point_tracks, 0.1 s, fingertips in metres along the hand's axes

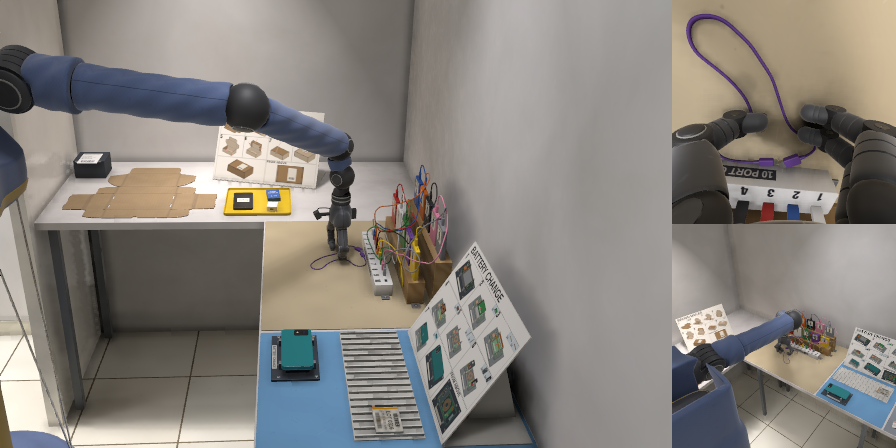R 9 93 2226, -4 90 44, -18 -44 88, 36, tips 0 -30 159, 15 28 160, -15 28 160. Base. Camera 1012, 3 -91 -42
0: (339.2, 218.1, 2.174)
1: (339.4, 256.4, 2.201)
2: (336.1, 248.0, 2.251)
3 thumb: (0.000, -0.030, 0.159)
4 index: (0.015, 0.028, 0.160)
5 middle: (-0.015, 0.028, 0.160)
base: (0.000, 0.000, 0.000)

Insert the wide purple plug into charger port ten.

0: (342.6, 218.0, 2.181)
1: (343.0, 256.2, 2.209)
2: (339.5, 247.7, 2.259)
3 thumb: (0.000, -0.032, 0.160)
5 middle: (-0.015, 0.029, 0.160)
